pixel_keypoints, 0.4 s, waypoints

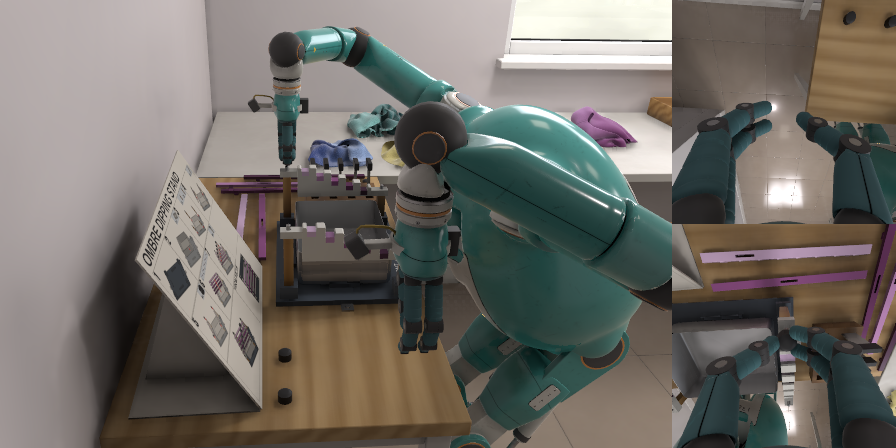R -109 -151 1350, -3 88 47, -9 -47 88, 10, tips 0 -13 144, 12 14 146, -12 14 146. L 88 124 708, -3 90 44, -9 -44 90, 26, tips 0 22 145, 12 -21 147, -12 -21 146. Base. Camera 648, 3 -90 -44

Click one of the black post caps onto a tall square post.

R449328506450408509450402502t500527485i500479490m500478490 L583521499569637502578675497t500499500i500500500m500501500 B500501500
